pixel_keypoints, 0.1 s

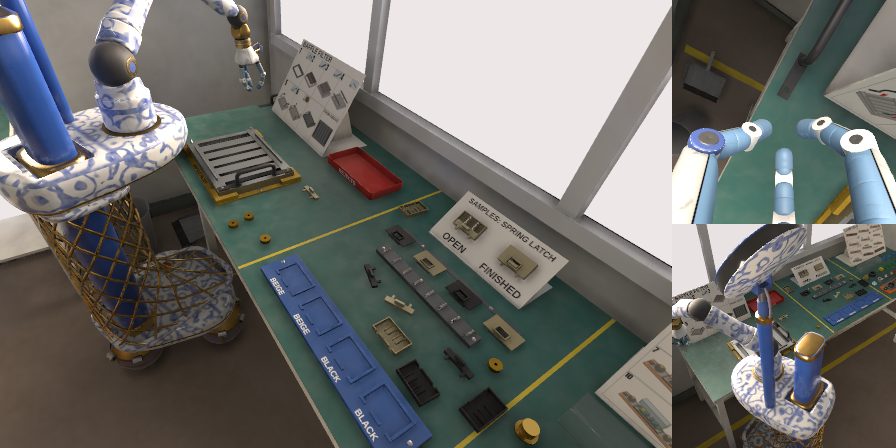R -336 -558 1508, 7 75 66, 53 53 -66, 27, tips 0 -22 146, 19 11 146, -18 10 147. Base. Camera 677, 6 -75 -66

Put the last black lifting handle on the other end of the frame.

R417247511420290512426296507t500500500i500500500m500500500 B500500500
